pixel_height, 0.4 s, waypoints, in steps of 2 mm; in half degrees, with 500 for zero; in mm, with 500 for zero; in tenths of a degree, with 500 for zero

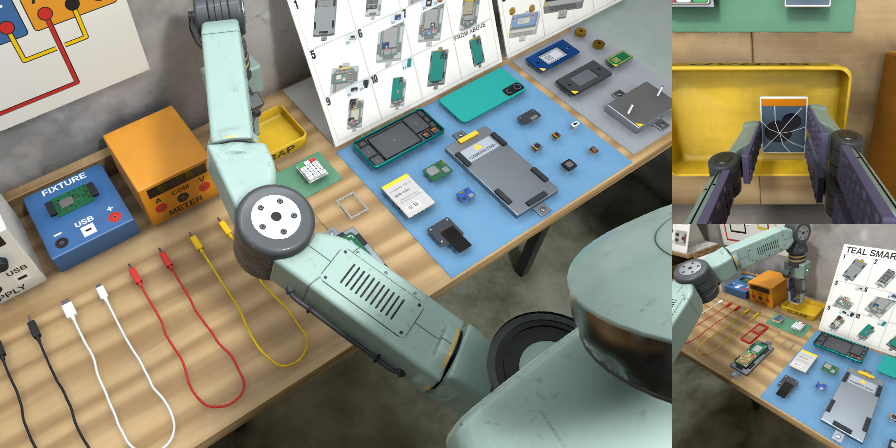R -180 788 767, -1 100 0, -83 0 -56, 33. Base. Camera 1648, -1 81 58, 100 2 0

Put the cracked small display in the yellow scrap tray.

R242139418500500500495 B500500500
